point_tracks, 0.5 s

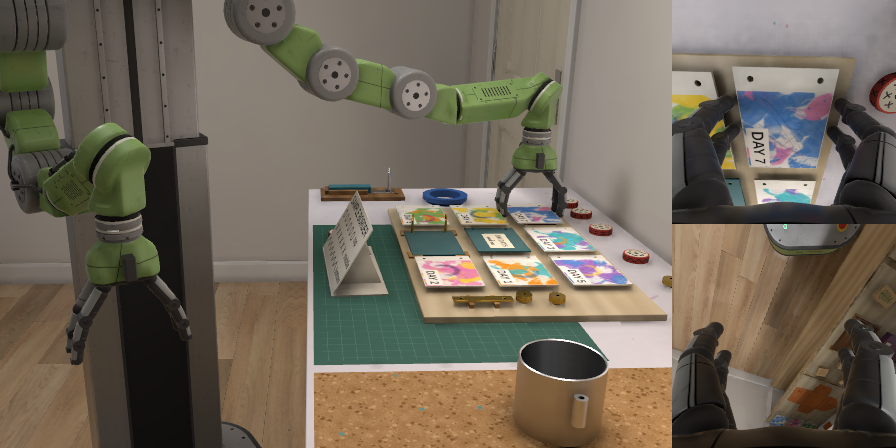R -286 158 1004, 0 95 31, 88 -14 45, 126, tips 18 -74 147, 18 74 147, -18 74 147, -18 -74 147. L 430 -33 1606, -1 95 31, 100 0 3, 107, tips 18 62 147, 18 -61 146, -18 -61 146, -18 61 146. Base. Camera 490, 0 -95 -31
0: (121.0, 255.5, 0.967)
1: (73.7, 348.3, 0.972)
2: (180.3, 325.8, 1.037)
3: (0.018, -0.074, 0.147)
4: (0.018, 0.074, 0.147)
5: (-0.018, 0.074, 0.147)
6: (-0.018, -0.074, 0.147)
10: (533.8, 155.2, 1.569)
11: (557.3, 208.2, 1.608)
12: (500.4, 208.3, 1.604)
13: (0.018, 0.062, 0.147)
14: (0.018, -0.061, 0.146)
15: (-0.018, -0.061, 0.146)
16: (-0.018, 0.061, 0.146)
base: (0.000, 0.000, 0.000)

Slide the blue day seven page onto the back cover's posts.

0: (120.7, 255.6, 0.967)
1: (73.5, 348.4, 0.972)
2: (180.0, 325.8, 1.037)
10: (533.6, 155.2, 1.570)
11: (554.5, 208.1, 1.608)
12: (503.2, 208.3, 1.605)
13: (0.018, 0.057, 0.147)
14: (0.018, -0.055, 0.146)
15: (-0.018, -0.055, 0.146)
16: (-0.018, 0.056, 0.146)
